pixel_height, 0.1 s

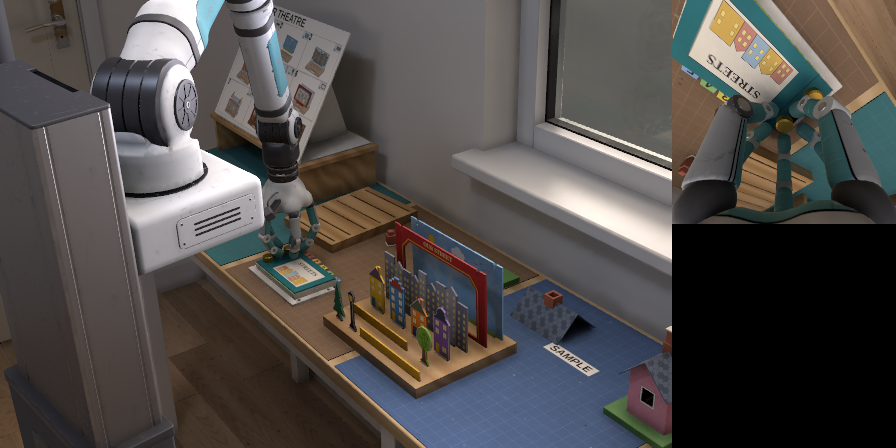R -140 889 1687, 0 100 0, -36 0 93, 33, tips 0 -25 146, 23 -8 146, 14 20 146, -14 20 146, -23 -8 146. Base. Camera 929, -2 45 89, 100 5 0

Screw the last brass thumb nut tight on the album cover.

R288245039500450500501t500500500i499500500m500500500r501500500l500500500
